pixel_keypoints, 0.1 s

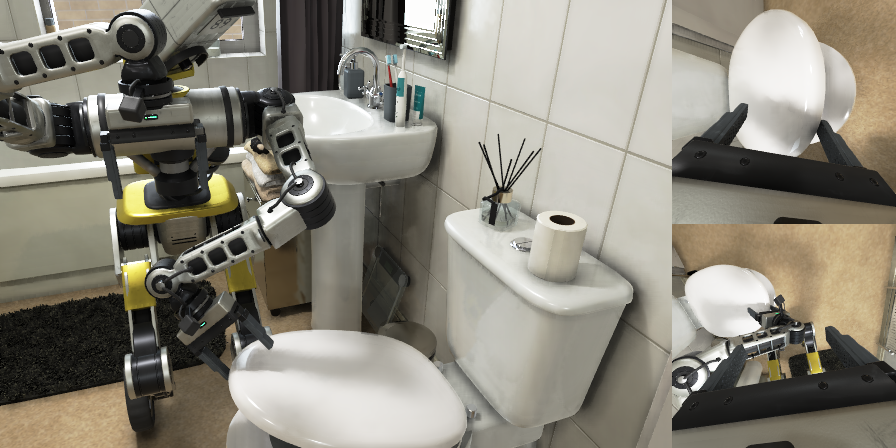R -258 -59 766, 0 90 44, -94 14 -30, 110. L -167 249 965, 65 73 22, -76 60 25, 96. Camera 784, 0 -90 -44

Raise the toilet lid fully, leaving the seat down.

R313319500 L376592485402686481445632486
